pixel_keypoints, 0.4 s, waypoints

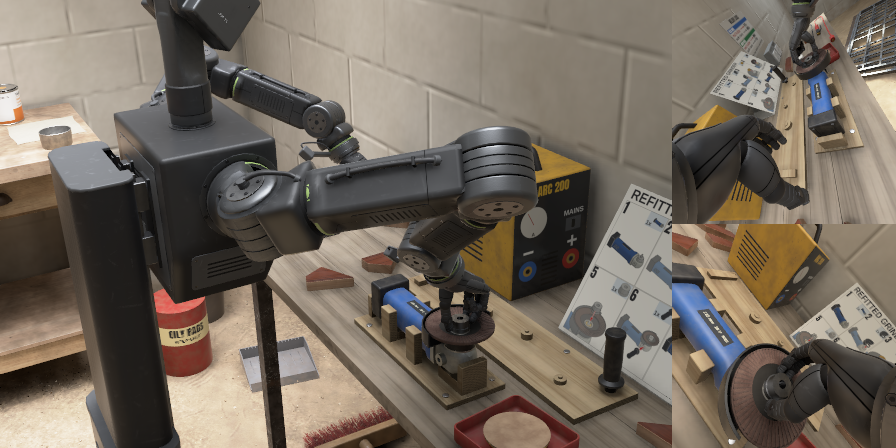R 205 160 1417, 4 92 39, 76 -28 59, 34, tips 13 16 104, 20 63 105, 5 63 106, -8 34 54, -18 32 49. L 60 -23 1690, 5 91 41, -84 -18 52, 62, tips 13 -2 104, 17 -76 105, 3 -77 105, -10 -77 102, -23 -76 91. Base. Camera 856, -5 -91 -41

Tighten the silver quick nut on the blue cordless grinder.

R622545498621656491623630506t499500500m500500499r500500501l501500500 L527396500511476501548487500t500500500i500500500r500500500l500498499 B500500500
